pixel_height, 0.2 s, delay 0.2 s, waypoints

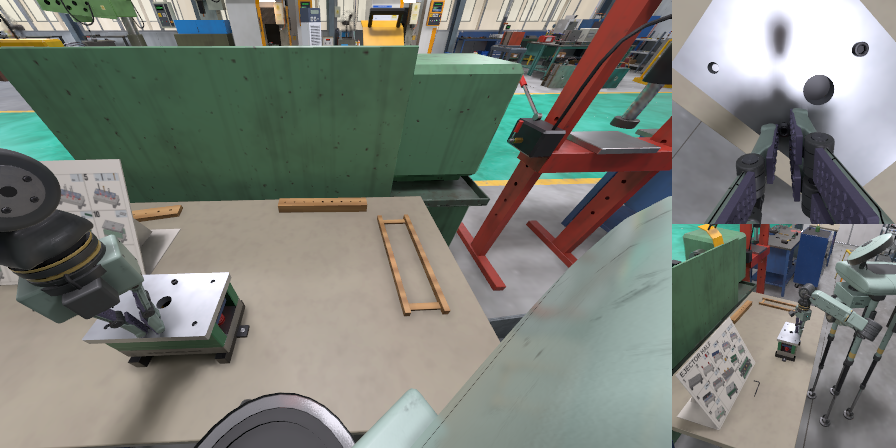R -297 347 155, 0 100 -1, 73 1 69, 9. Base. Camera 504, 0 67 74, 100 0 0

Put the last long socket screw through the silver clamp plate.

R139322157500606500498 B500500500
